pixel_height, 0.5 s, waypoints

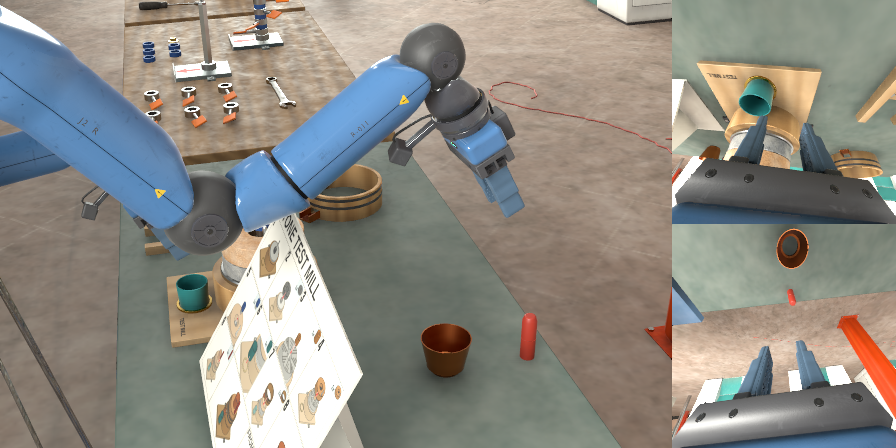R 196 508 1004, 43 89 13, -29 0 96, 35. L -283 703 1262, 47 88 2, -7 1 100, 46. Base. Camera 805, -2 47 88, 100 4 0

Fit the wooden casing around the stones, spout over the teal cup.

R503196296500500500500 L261202090496444510500
